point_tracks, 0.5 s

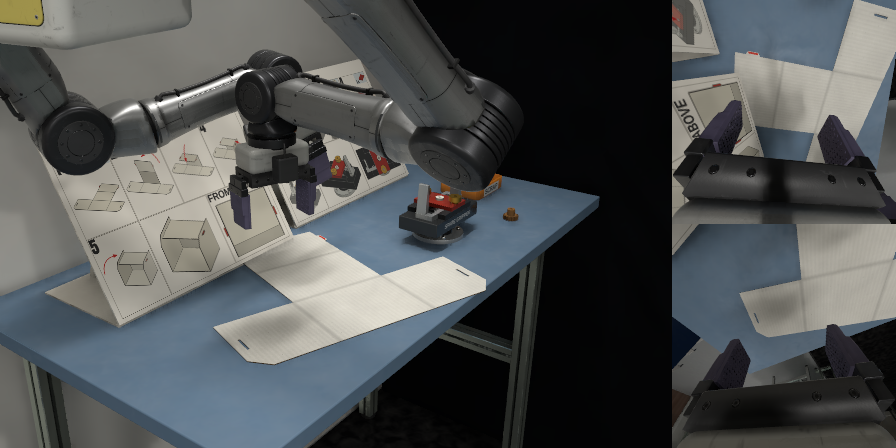R -91 -19 1111, 1 93 37, 84 -21 50, 94. L -55 -97 1295, 26 81 52, 55 32 -77, 94. Base. Camera 584, 0 -93 -38
0: (270.3, 130.4, 1.067)
1: (238.6, 217.6, 1.082)
2: (306.6, 202.4, 1.140)
10: (282.6, 103.7, 1.232)
11: (320.9, 175.2, 1.251)
12: (286.4, 158.0, 1.338)
base: (0.000, 0.000, 0.000)

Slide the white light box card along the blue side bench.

0: (270.8, 186.3, 1.099)
1: (240.1, 270.3, 1.114)
2: (305.9, 252.7, 1.172)
10: (282.1, 152.7, 1.265)
11: (319.5, 221.7, 1.284)
12: (285.9, 201.9, 1.371)
